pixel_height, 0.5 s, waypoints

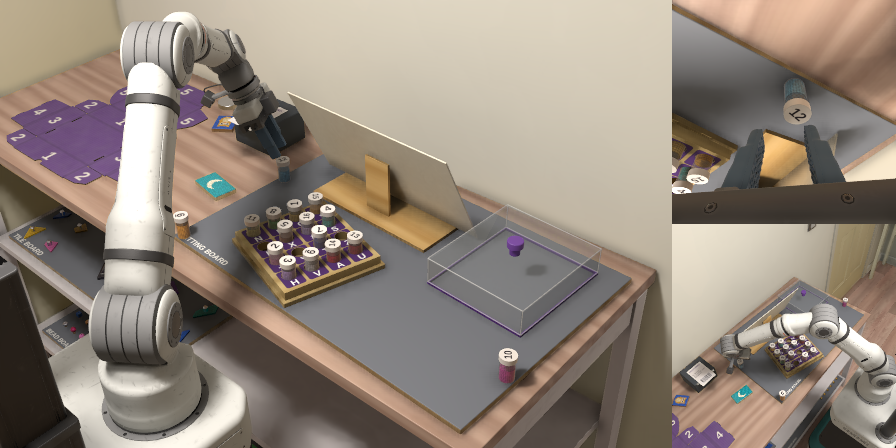R -169 895 1533, 38 92 -8, 19 1 98, 36. Base. Camera 996, -3 58 81, 100 5 0

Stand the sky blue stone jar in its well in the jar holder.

R279150083501503497500
